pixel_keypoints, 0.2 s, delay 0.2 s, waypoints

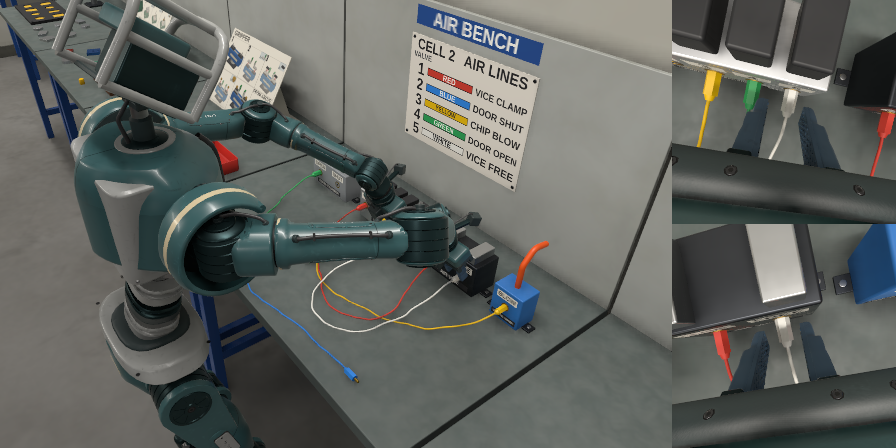R 283 110 1343, 38 57 73, 58 47 -66, 32. L 158 4 1469, 36 58 73, 59 46 -66, 32. Base. Camera 943, 0 -81 -58

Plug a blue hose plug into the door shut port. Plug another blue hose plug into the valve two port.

R591522475602558473614578468 L513443506534489512518478508 B500500500
